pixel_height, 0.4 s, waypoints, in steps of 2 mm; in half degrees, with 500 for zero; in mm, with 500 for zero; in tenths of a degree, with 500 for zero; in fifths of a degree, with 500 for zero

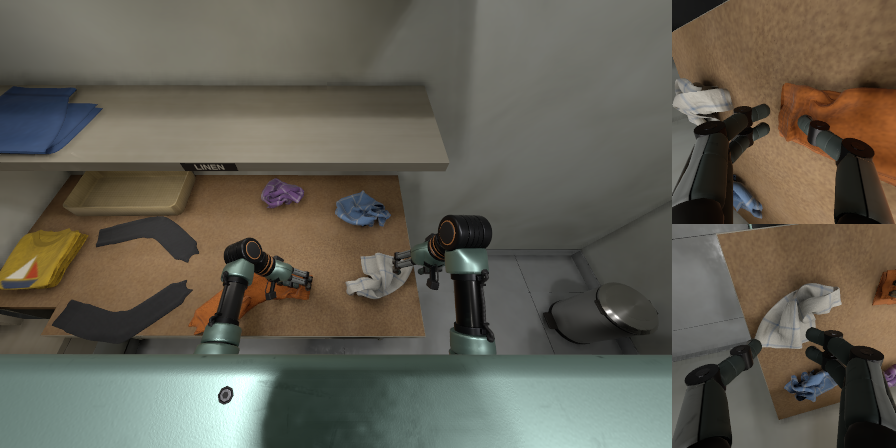R 201 646 260, -17 98 9, -98 -18 9, 49, tips 0 -34 146, 12 32 146, -12 32 146. L -110 780 260, 53 85 -6, -84 53 9, 30, tips 0 24 145, 12 -23 146, -12 -24 146. Base. Head 0 58. Camera 1618, 0 85 53, 100 0 0

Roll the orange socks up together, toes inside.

R410268486t500500500i500500500m500501500 L295279438500500500499t500500500i500500500m500501500 B500500500 E500500
